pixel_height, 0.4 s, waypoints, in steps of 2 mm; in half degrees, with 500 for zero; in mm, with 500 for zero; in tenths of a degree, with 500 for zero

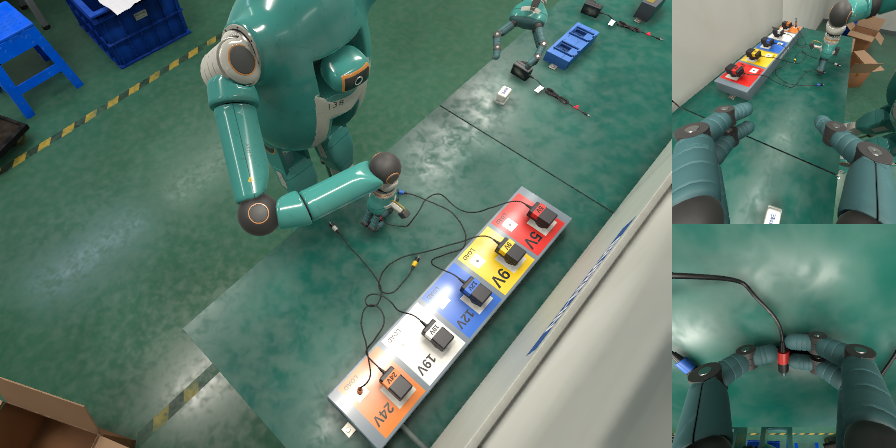R 89 1042 613, 1 100 0, -67 1 -74, 7, tips 0 -14 130, 12 9 131, -12 11 130. L 437 797 952, -35 50 -80, -92 0 40, 68, tips 0 43 145, 12 -42 146, -12 -42 146. Base. Camera 1841, -3 86 50, 100 3 0

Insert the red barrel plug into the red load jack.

R379219402500500500493t500509495i500493496m500492496 L513057522500500500501t500500500i500500500m500500500
